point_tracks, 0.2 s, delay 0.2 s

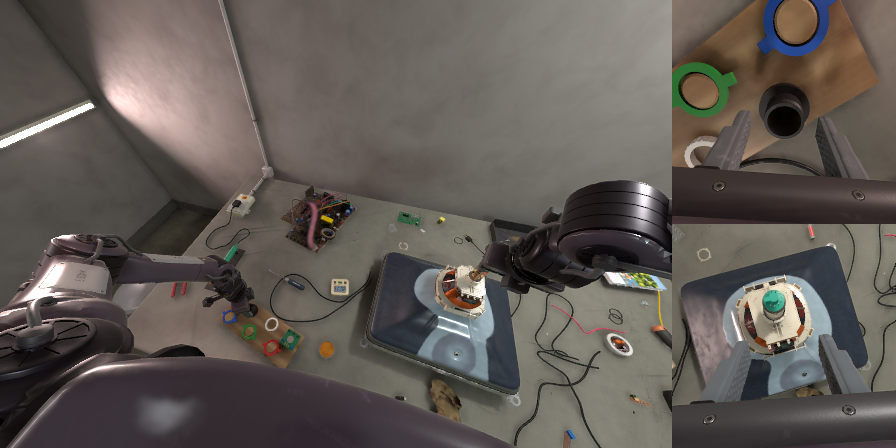R 356 105 485, 29 30 91, 85 34 -39, 58. L -335 315 854, 0 64 77, -35 -72 60, 56. Base. Head 15 50. Camera 914, 0 -64 -77
0: (526.1, 263.9, 0.377)
1: (479.3, 264.1, 0.501)
2: (520.5, 279.5, 0.470)
10: (236.5, 293.1, 0.762)
11: (246.1, 296.6, 0.877)
12: (248.3, 315.4, 0.831)
base: (0.000, 0.000, 0.000)
head: (0.262, 0.873)

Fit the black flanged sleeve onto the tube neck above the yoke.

0: (526.0, 263.8, 0.377)
1: (479.3, 264.0, 0.501)
2: (520.5, 279.5, 0.470)
10: (238.2, 295.0, 0.775)
11: (247.5, 298.2, 0.890)
12: (249.7, 316.7, 0.844)
